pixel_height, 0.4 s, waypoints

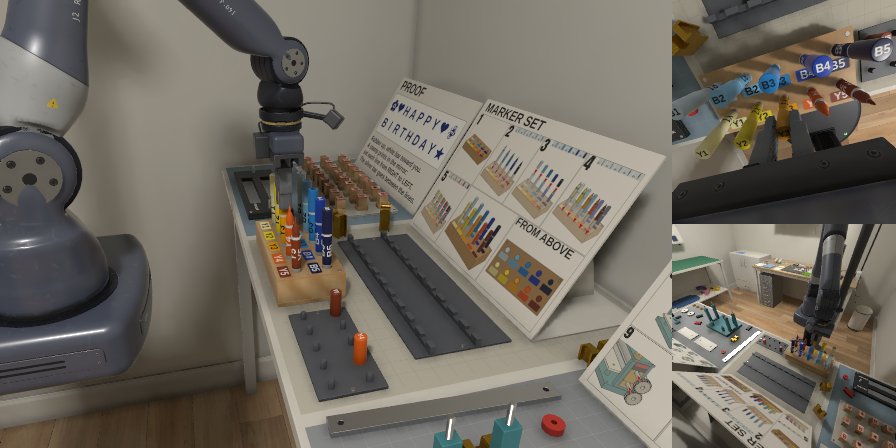R -82 307 792, 1 100 -1, 29 -1 -96, 16. Base. Camera 441, 1 41 91, 100 -2 0

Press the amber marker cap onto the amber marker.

R283199133499500501510 B500500500
